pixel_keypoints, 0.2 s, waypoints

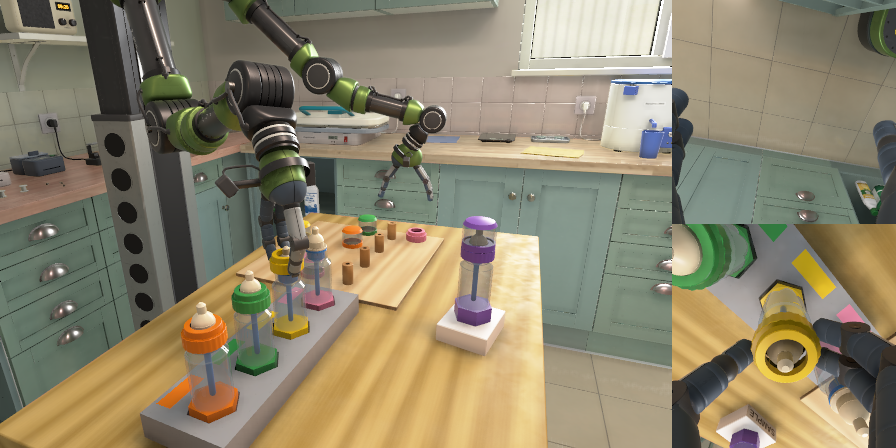R -70 48 628, 2 94 35, -44 -31 84, 39, tips 0 -28 145, 12 28 147, -12 28 146. L 212 -91 1346, 2 94 33, -96 -7 26, 126, tips 0 75 145, 12 -74 147, -12 -74 147. Base. Camera 1262, -2 -94 -33

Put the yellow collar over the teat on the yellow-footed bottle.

R446436506456567516445549496t500513497i500490498m500490497 L569395501544452500592456500 B499500500
